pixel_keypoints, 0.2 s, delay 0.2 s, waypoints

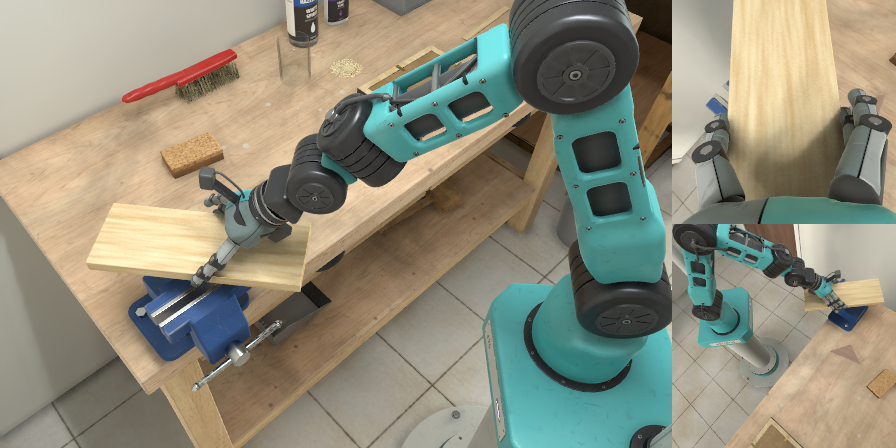R -179 26 824, -71 38 60, 11 -77 62, 104, tips 0 -61 122, 19 65 122, 0 58 124, -19 70 119. Camera 1721, 0 -63 -78

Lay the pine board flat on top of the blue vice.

R407533499343618512371526499t500537504i500500500m500444497r500495502
